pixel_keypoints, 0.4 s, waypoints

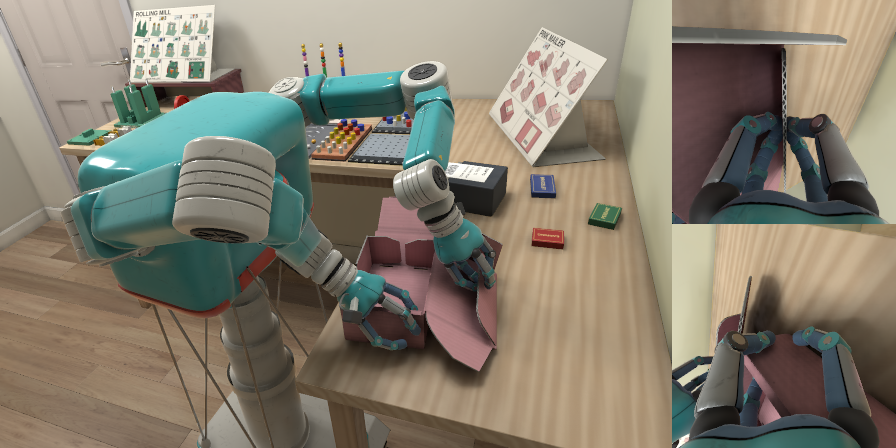R 115 173 790, 77 62 12, -37 29 88, 31, tips 0 -22 123, 22 0 123, 0 22 123, -22 0 123. L 258 101 847, 57 77 30, 75 -63 20, 1, tips 0 8 121, 8 0 121, 0 -7 122, -8 0 122. Base. Camera 609, -11 -84 -52

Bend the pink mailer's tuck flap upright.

R513603511577664506564670501t500501499i500500500m500499500r500500500 L619498485653574489646583490t500487492i478500484m500524482r522500484 B500500500
